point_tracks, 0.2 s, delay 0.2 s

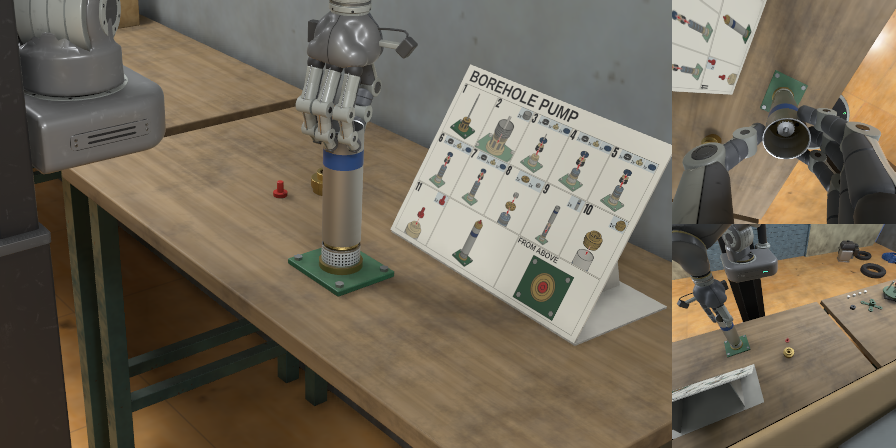R 14 -139 1594, -3 91 42, -51 34 -79, 53, tips 0 -36 176, 30 26 177, 0 40 178, -30 26 177. Base. Camera 806, 2 -90 -44
0: (347.4, 48.0, 1.544)
1: (356.7, 121.4, 1.623)
2: (331.4, 135.1, 1.566)
3: (0.000, -0.036, 0.176)
4: (0.030, 0.026, 0.177)
5: (0.000, 0.040, 0.178)
6: (-0.030, 0.026, 0.177)
base: (0.000, 0.000, 0.000)

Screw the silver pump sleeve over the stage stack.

0: (349.2, 48.4, 1.541)
1: (362.4, 125.7, 1.606)
2: (327.9, 131.1, 1.579)
3: (0.000, -0.013, 0.169)
4: (0.030, 0.021, 0.176)
5: (0.000, 0.015, 0.172)
6: (-0.030, 0.019, 0.175)
